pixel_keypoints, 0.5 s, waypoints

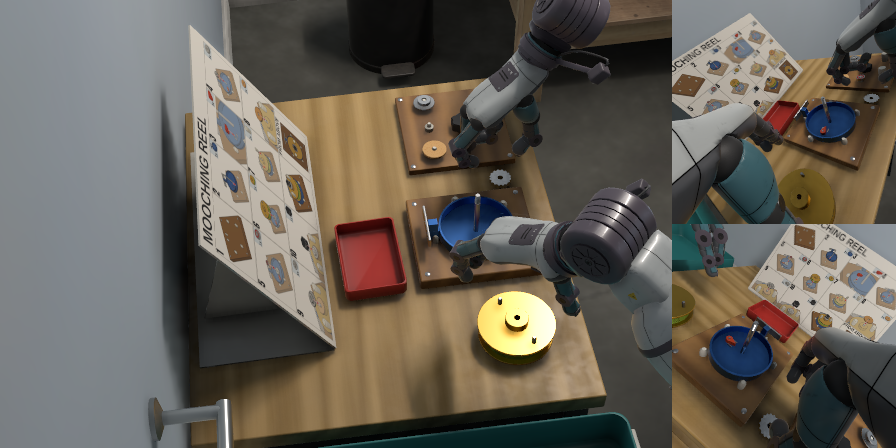R 242 -101 1700, 7 68 73, -95 27 -16, 34, tips 23 21 139, 24 96 140, 8 55 92. L 243 79 1482, 13 56 82, 85 36 -38, 119, tips 21 14 152, 30 -129 154, 6 -130 154. Camera 1311, -6 -64 -76

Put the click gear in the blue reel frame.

R666316515679397514647410515i500500500m500500500 L681514500730619500635559500t500500500i500500500m500500500
